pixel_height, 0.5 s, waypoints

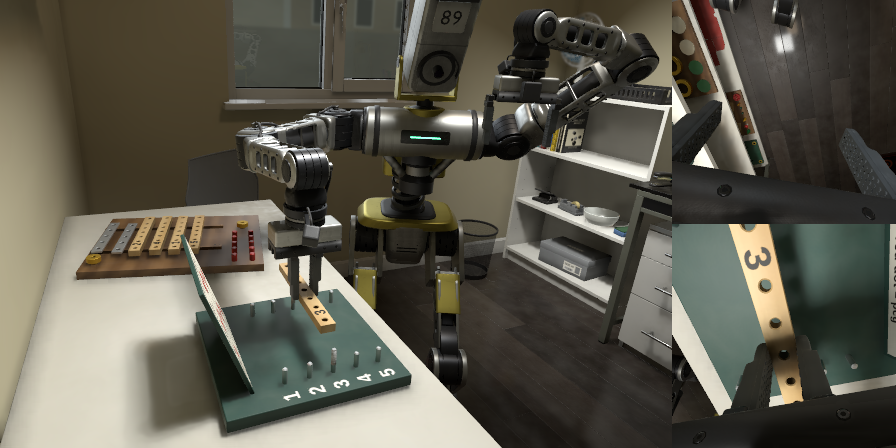R -38 389 723, 0 100 1, -93 1 -38, 23. L 369 165 967, 0 100 0, 100 0 -4, 110. Base. Camera 486, 1 35 94, 100 -4 0

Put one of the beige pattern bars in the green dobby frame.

R311296097500498500478 L515138321500500500500 B500500500
